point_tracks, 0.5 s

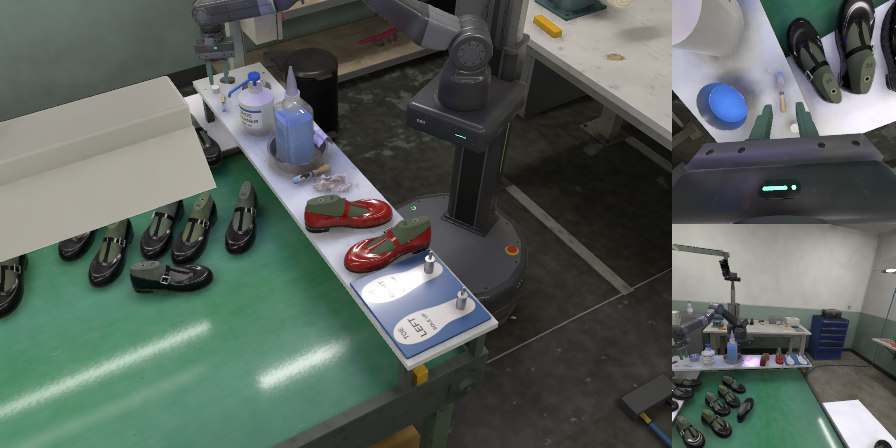R -345 -427 2136, 3 81 58, -99 10 -8, 33. Base. Camera 1243, -1 -72 -69
0: (212.7, 39.3, 2.066)
1: (227.0, 77.6, 2.138)
2: (208.9, 79.1, 2.133)
base: (0.000, 0.000, 0.000)

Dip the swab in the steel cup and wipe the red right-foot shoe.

0: (215.2, 49.1, 2.080)
1: (229.2, 86.9, 2.152)
2: (211.3, 88.3, 2.148)
